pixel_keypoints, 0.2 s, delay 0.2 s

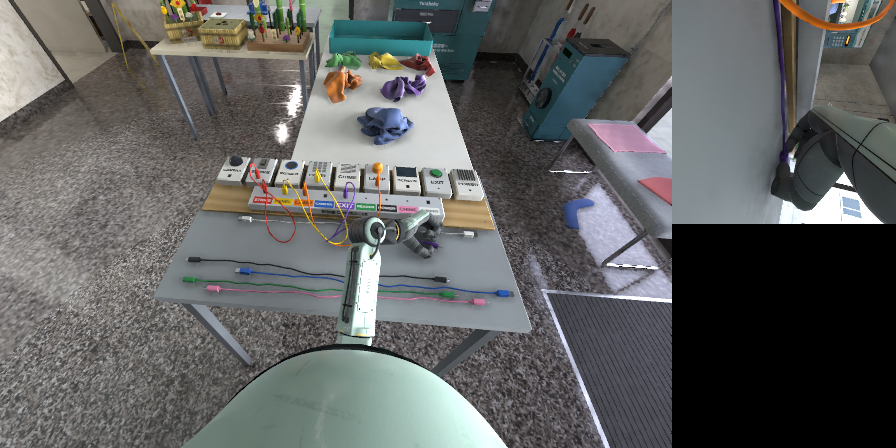R 285 63 817, 77 57 28, 36 -76 54, 8, tips 21 37 128, 24 76 130, 8 53 90, -14 48 80. Base. Camera 678, 0 -63 -77

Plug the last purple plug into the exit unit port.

R568495501596535503598527498t501503500i501492500m500500500r500501500 B500500500
